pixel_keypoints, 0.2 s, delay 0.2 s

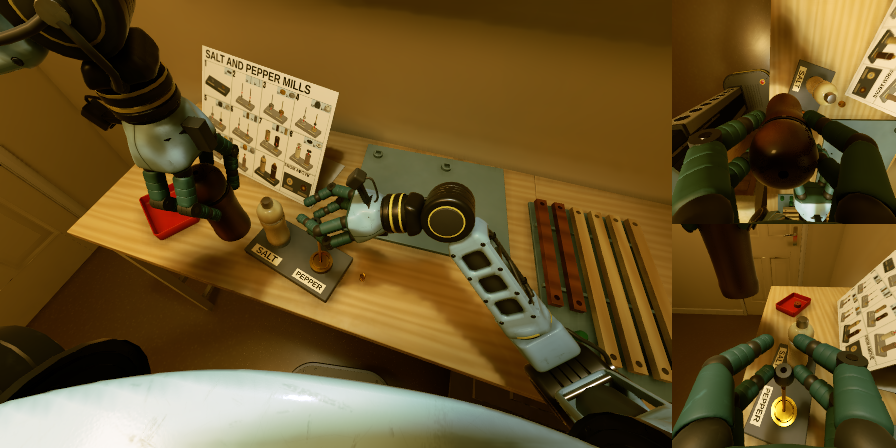R -41 -13 469, -88 2 47, 26 -82 52, 18, tips 19 -17 131, 19 17 131, -19 17 131, -19 -18 132. L -171 -40 365, 3 53 84, 26 -82 51, 35, tips 19 26 131, 19 -26 131, -19 -26 130, -19 27 130. Base. Camera 608, 0 -54 -84

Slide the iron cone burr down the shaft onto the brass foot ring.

R541494534476508534481486527t500500500i500500500m500491497r500508497 L324341499382439489368472510t499491498i501515496m501520493r501480494 B500500500
